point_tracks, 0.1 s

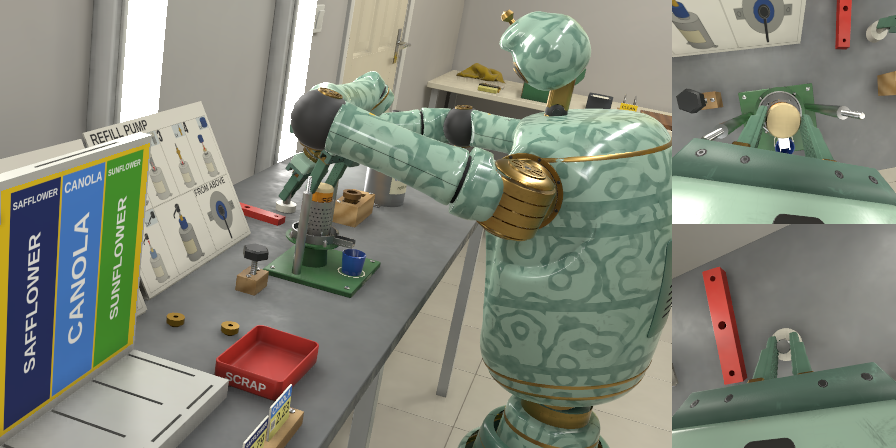R -116 -72 2029, -54 70 46, 45 -22 87, 17. L -28 -78 1673, -42 75 50, 63 -16 76, 46. Base. Camera 639, 15 -94 -32
0: (313.2, 155.5, 1.974)
1: (282.5, 194.3, 2.013)
2: (290.2, 191.4, 2.045)
10: (347.3, 133.9, 1.612)
11: (331.5, 181.3, 1.698)
12: (309.9, 185.3, 1.647)
base: (0.000, 0.000, 0.000)

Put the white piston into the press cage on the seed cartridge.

0: (313.2, 155.3, 1.974)
1: (283.2, 193.8, 2.016)
2: (289.3, 191.5, 2.041)
10: (346.7, 136.3, 1.614)
11: (329.5, 183.6, 1.696)
12: (310.7, 187.3, 1.652)
